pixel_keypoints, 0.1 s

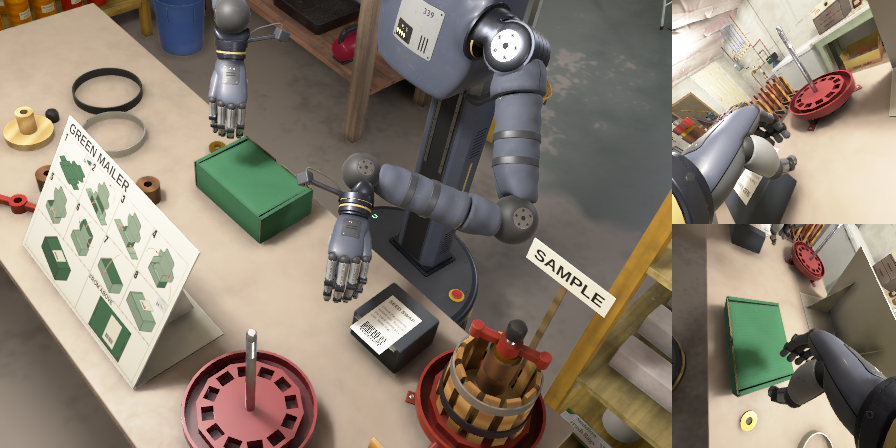R -212 -219 1522, -13 58 81, 5 82 -58, 51, tips 15 14 124, 21 80 125, 4 79 125, -12 81 122, -27 82 109. L -8 118 1301, -18 90 38, 4 -38 92, 29, tips 15 -25 124, 21 -68 125, 4 -69 125, -12 -69 122, -27 -71 109. Base. Camera 1140, 10 -68 -73

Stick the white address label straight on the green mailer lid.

R401284500401326501400366499t500500500i500500500m500500500r500499500l500500500 L504505505496591499499607494t500500500i500500500m500500499r500500500l500500500 B500500500
